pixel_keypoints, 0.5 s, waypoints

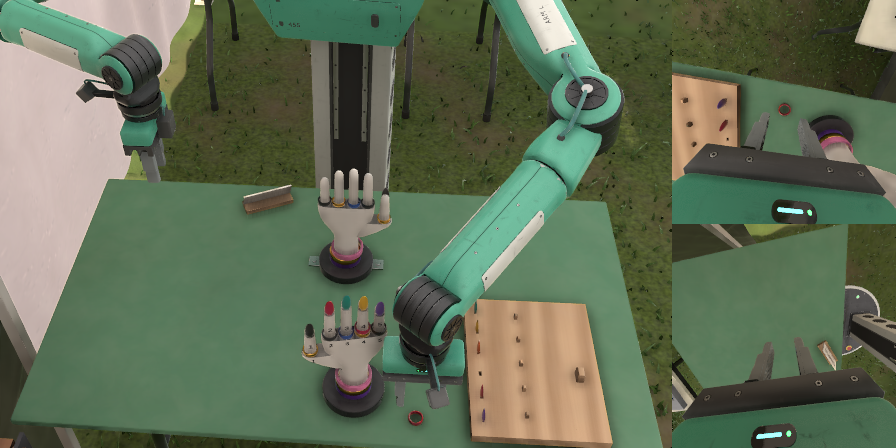R -305 -96 1352, 2 69 72, 7 -72 69, 31. L 123 258 1186, 2 70 72, -100 -4 6, 43. Base. Camera 1094, -1 -70 -71

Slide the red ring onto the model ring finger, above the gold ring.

R308330500318430500325399500 L582716531557780528598784528 B500500500
